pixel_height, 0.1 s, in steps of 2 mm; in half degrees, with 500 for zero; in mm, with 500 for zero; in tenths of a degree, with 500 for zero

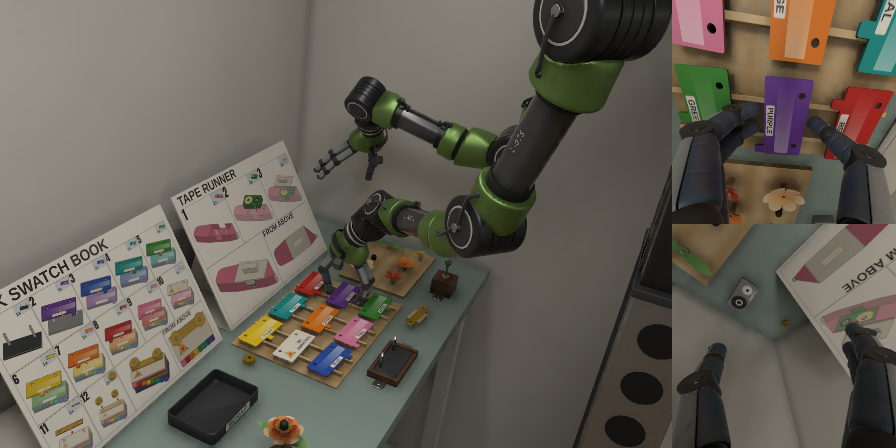R 83 643 1519, -37 90 23, -85 -22 -49, 126, tips 0 -75 146, 12 74 147, -12 74 147. L 96 833 1276, 0 100 0, -90 0 43, 53, tips 0 36 145, 12 -34 147, -12 -34 147. Base. Camera 1675, 4 46 89, 100 -9 0

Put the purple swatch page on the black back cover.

R345172516t500500500i500500500m500500500 L343292421500500500494t500496500i500504500m500504500 B500500500
